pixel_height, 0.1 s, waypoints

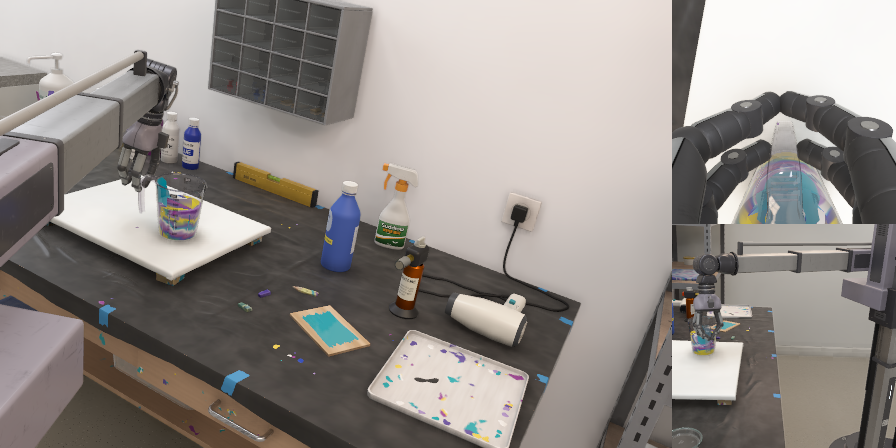R -375 543 1349, -15 99 3, 19 0 98, 0, tips 18 -8 146, 18 4 146, -18 16 146, -18 -16 146. Camera 691, 6 39 92, 99 -16 0

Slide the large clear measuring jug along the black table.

R132182149500490500500t500503499i500496498m500495498r500505498
